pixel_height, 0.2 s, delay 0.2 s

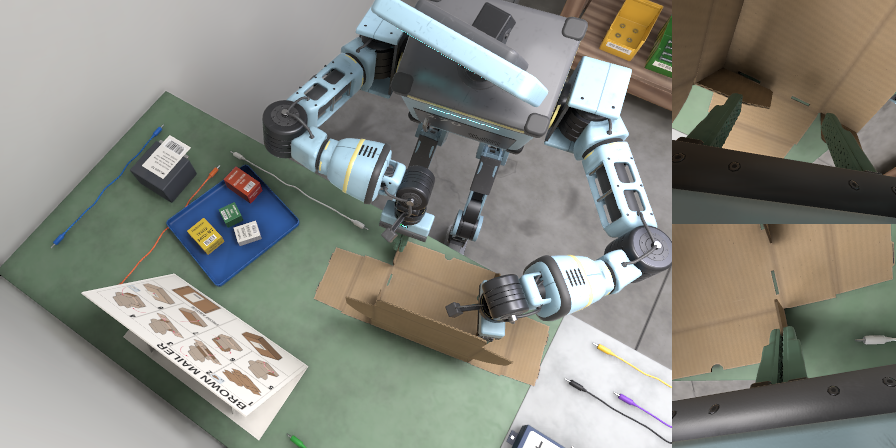R 100 1148 453, -11 97 -23, -92 -1 38, 2. L 273 1146 272, 1 100 4, 15 -4 99, 86. Base. Camera 1232, -4 91 41, 100 5 0

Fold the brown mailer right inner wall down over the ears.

R392262073544501481498 L480319080502500499501 B500500500
